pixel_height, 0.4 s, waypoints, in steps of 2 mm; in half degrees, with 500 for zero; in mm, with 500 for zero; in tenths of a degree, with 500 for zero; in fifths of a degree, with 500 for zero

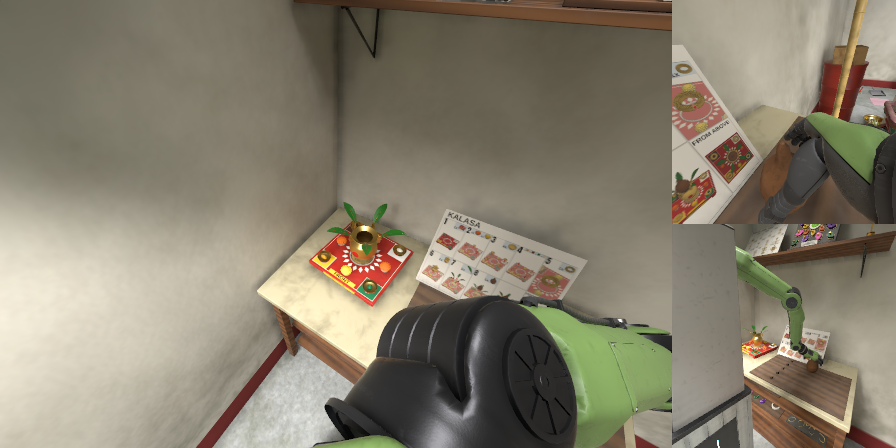R 580 784 296, 20 81 55, 94 0 -34, 96, tips 15 -12 123, 21 106 124, 4 106 125, -12 107 122. Base. Head -50 45. Camera 1650, 0 71 71, 100 0 0

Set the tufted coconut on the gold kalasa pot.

R527347413500506501500t500501501i500498501m500498500r500498500
